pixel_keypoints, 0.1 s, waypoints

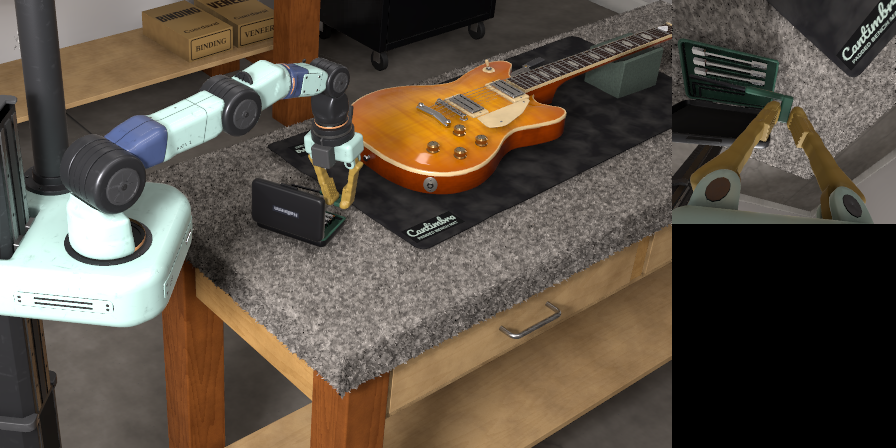R 5 -45 1852, 8 80 59, 87 24 -44, 12. Camera 1080, 4 -83 -55

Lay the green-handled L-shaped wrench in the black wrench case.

R484364507482453505495458507
